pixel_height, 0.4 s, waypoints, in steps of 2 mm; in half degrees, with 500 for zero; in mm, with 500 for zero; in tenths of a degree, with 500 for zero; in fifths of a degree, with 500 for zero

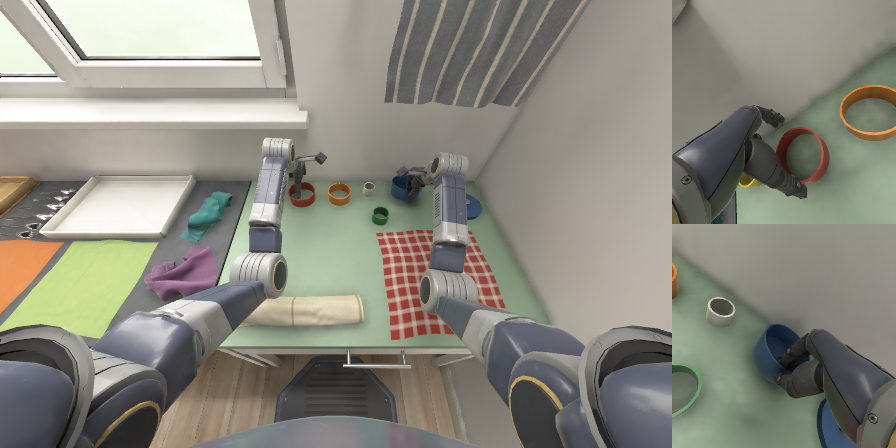R 263 562 563, 0 100 2, 0 -2 100, 0, tips 16 39 124, 23 51 125, 7 51 125, -10 42 56, -22 42 51. L -126 544 593, 0 100 0, 0 0 -100, 96, tips 15 12 123, 24 -106 124, 7 -107 125, -10 -40 66, -21 -39 60. Base. Head 0 53. Camera 1419, 0 80 60, 100 0 0

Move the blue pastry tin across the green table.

R413187446513500500501t504530485i496484492m497484490r500500500l501499501 L299182437t500500500i500499500m500500500r500500500l500500500
